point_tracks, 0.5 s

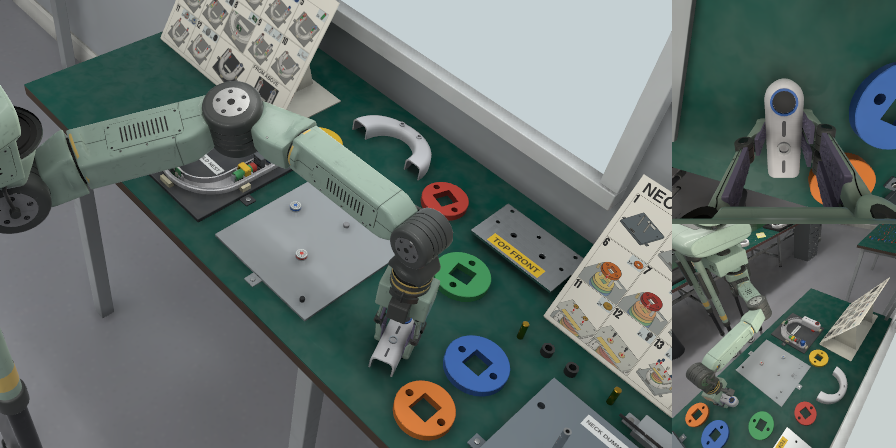R 99 187 1317, -10 68 73, 91 36 -21, 41. Base. Camera 1093, 10 -68 -73
0: (406.4, 291.0, 1.230)
1: (377.8, 328.4, 1.324)
2: (411.6, 342.6, 1.310)
base: (0.000, 0.000, 0.000)

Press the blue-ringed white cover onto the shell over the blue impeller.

0: (388.8, 232.6, 1.214)
1: (363.9, 275.1, 1.307)
2: (391.6, 288.2, 1.295)
